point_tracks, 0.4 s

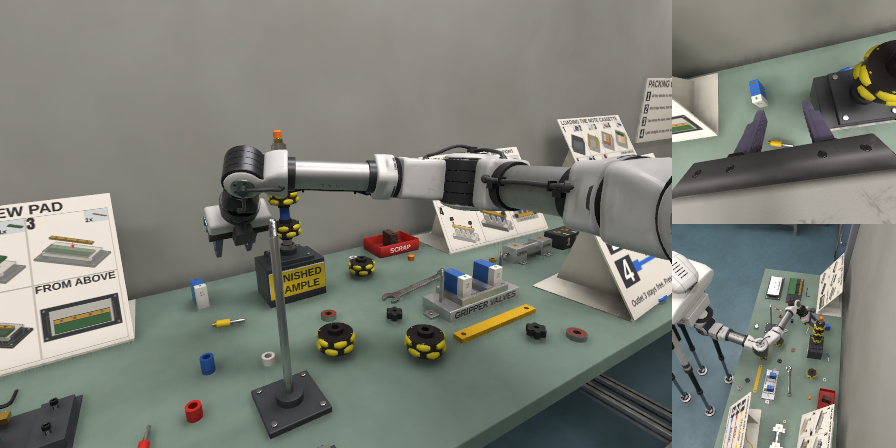R -209 48 744, -29 58 76, 87 -18 47, 50. Base. Camera 1238, -5 -96 -28
0: (237.7, 210.8, 0.652)
1: (215.0, 250.0, 0.727)
2: (249.4, 242.7, 0.760)
base: (0.000, 0.000, 0.000)

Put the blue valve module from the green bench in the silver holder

0: (194.7, 212.3, 0.688)
1: (174.5, 249.9, 0.758)
2: (208.8, 242.7, 0.795)
